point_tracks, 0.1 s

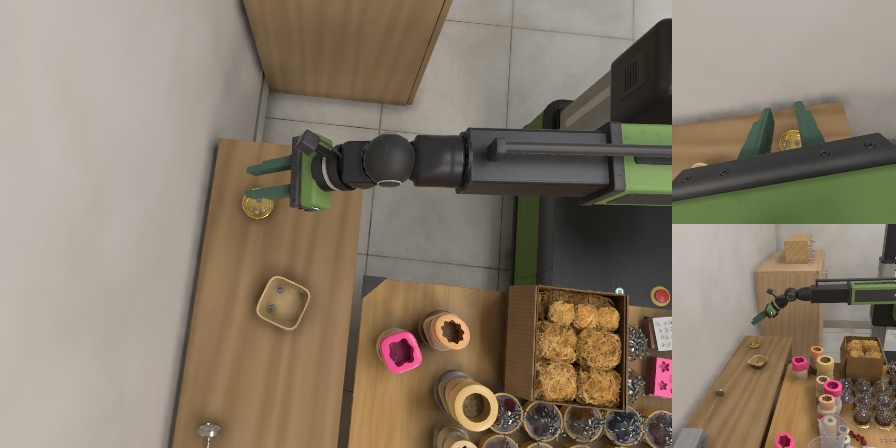R -135 -70 826, -82 7 57, 3 -99 16, 30. Camera 964, 1 -17 -99
0: (311.0, 172.1, 0.758)
1: (254.0, 195.9, 0.822)
2: (255.5, 167.2, 0.830)

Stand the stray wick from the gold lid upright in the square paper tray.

0: (311.9, 177.1, 0.785)
1: (256.5, 199.8, 0.849)
2: (257.9, 172.0, 0.857)
